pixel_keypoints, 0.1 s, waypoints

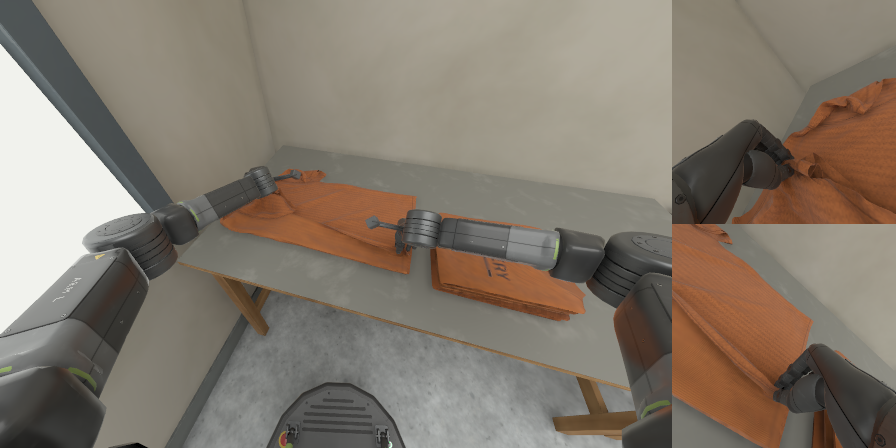R 189 69 673, 0 69 73, 27 -70 66, 0, tips 14 36 126, 20 50 125, 4 52 127, -12 47 121, -28 49 109. L -252 -129 816, -14 40 91, 36 87 -33, 0, tips 15 -39 125, 22 -51 126, 4 -50 127, -12 -47 122, -27 -49 110. Base. Head 2 44. Camera 578, 0 -69 -73

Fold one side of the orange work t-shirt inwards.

R570491507561536506562529506t504536484i500483493m500489495r500501500l500501500 L427418515432451514431445513t504468485i497518492m501512494r500500500l500500500 B500500500 E499500
